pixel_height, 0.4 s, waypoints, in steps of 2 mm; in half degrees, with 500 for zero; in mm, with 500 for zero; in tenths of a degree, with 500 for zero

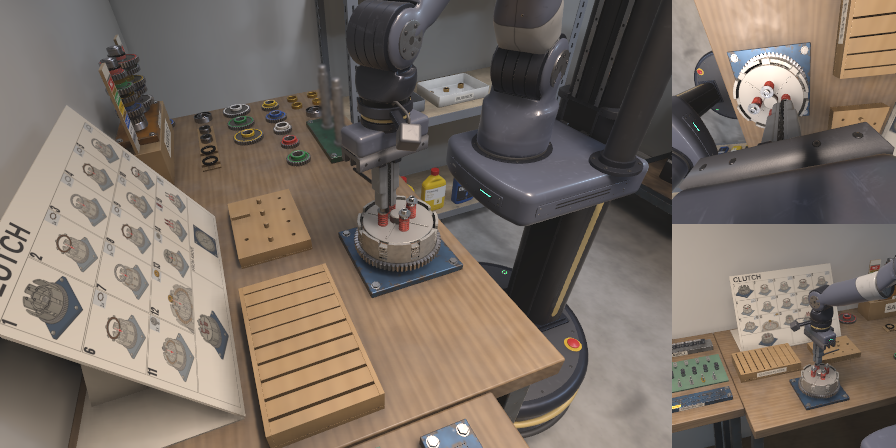R 46 344 482, 0 100 -1, -87 -1 -49, 4. Base. Camera 1344, -5 63 78, 100 8 0

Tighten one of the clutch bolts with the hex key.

R384199499500561500496 B500500500
